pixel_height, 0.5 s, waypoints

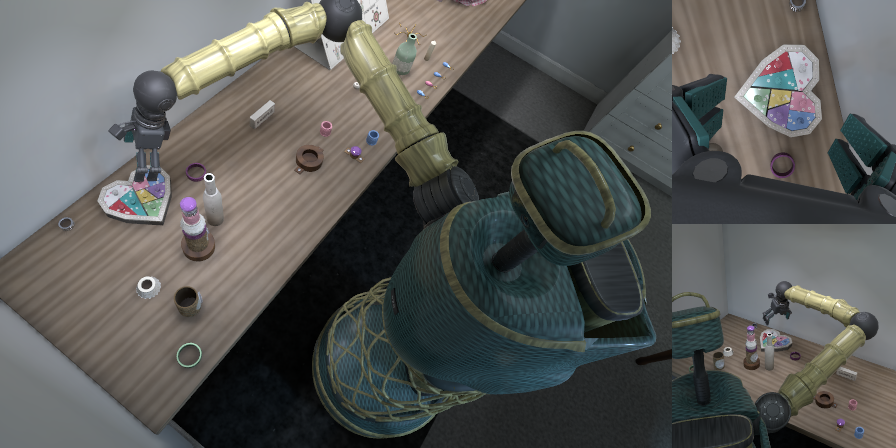R -333 963 652, -31 94 -13, -39 0 92, 112. Base. Camera 1154, 15 87 47, 99 -17 0

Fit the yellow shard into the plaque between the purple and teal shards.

done
